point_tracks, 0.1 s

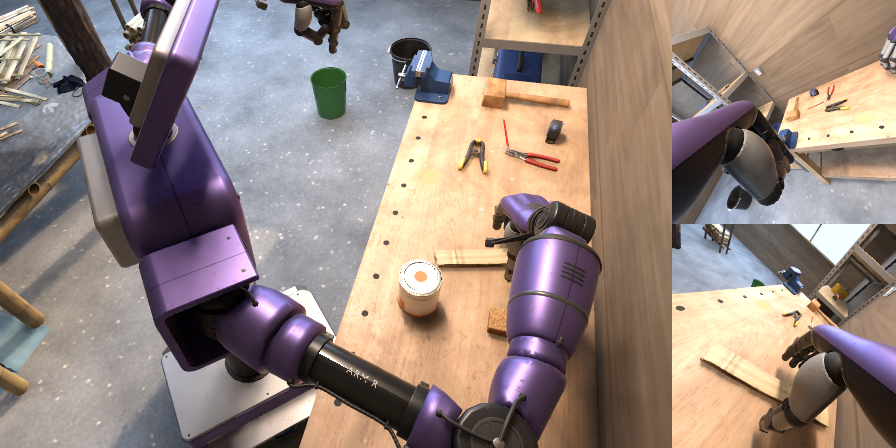R 460 64 1218, 8 60 80, 8 -80 59, 136, tips 26 -1 219, 37 164 220, 7 159 221, -22 165 214, -51 163 189. L -11 -556 1407, 25 57 78, -94 32 6, 0, tips 36 -76 141, 31 -80 217, 10 -76 130, -18 -71 116, -39 -68 105. Camera 1086, -8 -62 -78
0: (515.5, 219.8, 1.123)
1: (509.1, 271.5, 1.172)
2: (500.8, 223.4, 1.265)
3: (0.026, -0.001, 0.219)
4: (0.037, 0.164, 0.220)
5: (0.007, 0.159, 0.221)
6: (-0.022, 0.165, 0.214)
7: (-0.051, 0.163, 0.189)
10: (321.0, 9.1, 1.314)
11: (328.4, 46.5, 1.408)
12: (334.4, 44.3, 1.407)
13: (0.036, -0.076, 0.141)
14: (0.031, -0.080, 0.217)
15: (0.010, -0.076, 0.130)
16: (-0.018, -0.071, 0.116)
17: (-0.039, -0.068, 0.105)

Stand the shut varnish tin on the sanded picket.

0: (512.1, 214.1, 1.093)
1: (507.0, 269.3, 1.138)
2: (496.8, 217.2, 1.239)
3: (0.027, -0.005, 0.217)
4: (0.037, 0.168, 0.220)
5: (0.007, 0.168, 0.220)
6: (-0.022, 0.169, 0.213)
7: (-0.049, 0.170, 0.185)
10: (320.9, 9.1, 1.314)
11: (328.2, 46.4, 1.408)
12: (334.2, 44.2, 1.407)
13: (0.036, -0.078, 0.140)
14: (0.030, -0.084, 0.218)
17: (-0.039, -0.068, 0.104)
